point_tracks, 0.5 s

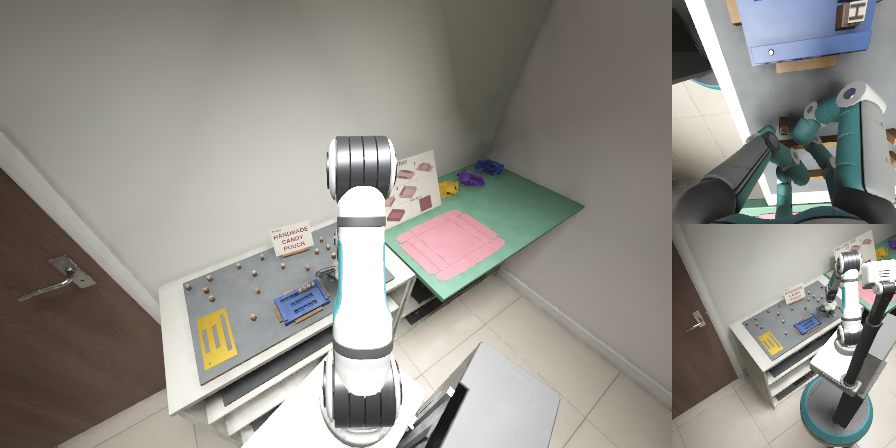R 33 231 948, 0 74 67, 50 -58 64, 33, tips 0 28 100, 25 -8 109, 11 15 147, -16 22 108, -18 -6 146. Base. Camera 854, 0 -74 -67
0: (344.6, 264.1, 0.867)
1: (340.2, 289.3, 0.931)
2: (346.9, 279.0, 0.965)
3: (0.000, 0.028, 0.100)
4: (0.025, -0.008, 0.109)
5: (0.011, 0.015, 0.147)
6: (-0.016, 0.022, 0.108)
7: (-0.018, -0.006, 0.146)
base: (0.000, 0.000, 0.000)

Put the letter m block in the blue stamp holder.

0: (344.3, 264.3, 0.868)
1: (340.3, 288.9, 0.934)
2: (346.4, 279.5, 0.964)
4: (0.026, -0.008, 0.109)
5: (0.006, 0.009, 0.145)
6: (-0.016, 0.022, 0.109)
7: (-0.012, -0.003, 0.145)
